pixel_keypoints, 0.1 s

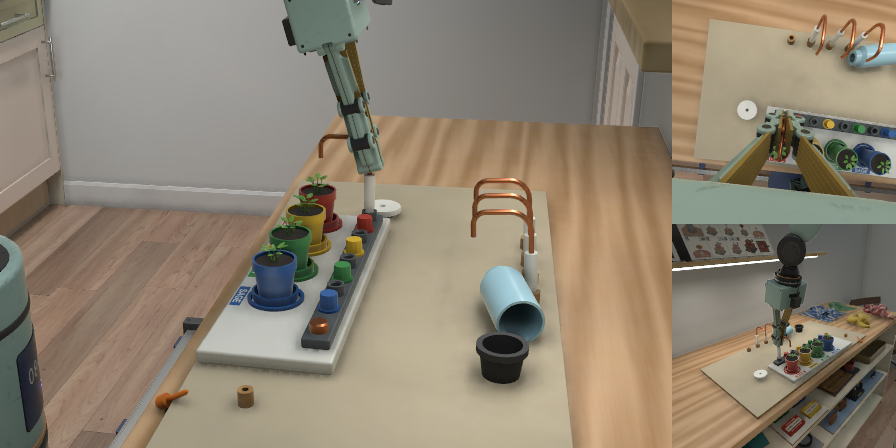R 43 -94 1352, 26 91 31, -18 37 -91, 4. Base. Camera 1412, -1 -93 -37

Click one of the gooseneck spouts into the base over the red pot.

R509291505532413504530420507 B500500500
